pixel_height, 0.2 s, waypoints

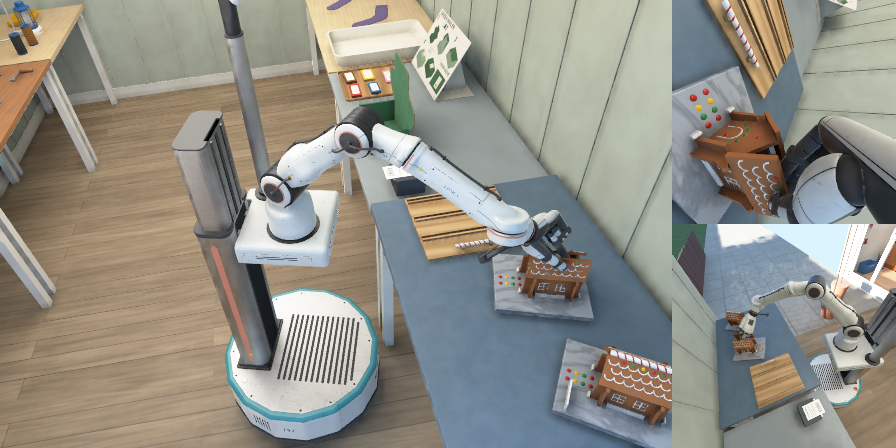R 521 1054 941, 68 69 -23, 19 13 97, 3, tips 21 51 177, 34 75 179, 9 76 177, -15 61 80, -31 60 72. Base. Camera 1218, -5 68 73, 100 8 0

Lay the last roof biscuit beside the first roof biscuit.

R559259165500500500497t502506498i499497499m500497498r500500500l501500500 B500500500
